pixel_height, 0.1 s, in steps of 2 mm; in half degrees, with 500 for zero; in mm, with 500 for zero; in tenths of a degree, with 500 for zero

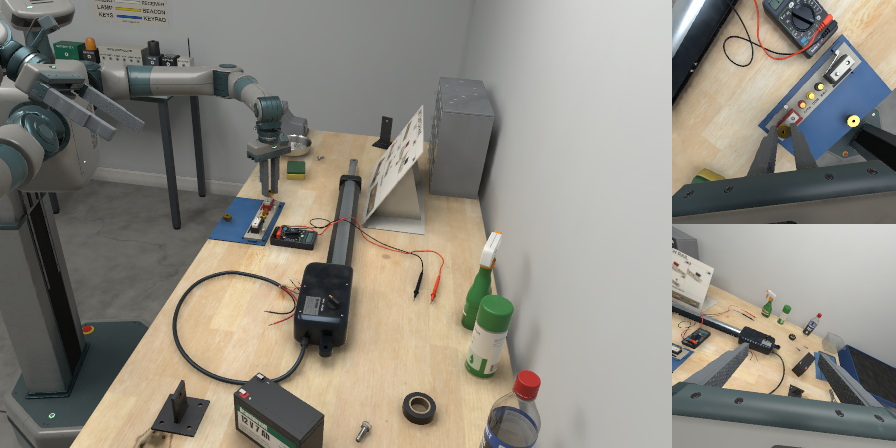R -367 361 905, 85 50 -15, -1 -27 -96, 128. L -162 754 1441, 0 100 0, -73 0 -68, 23. Base. Camera 1721, 3 51 86, 100 -6 0

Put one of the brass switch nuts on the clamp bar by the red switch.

R121127680500500500500 L269189484500503500490 B500500500
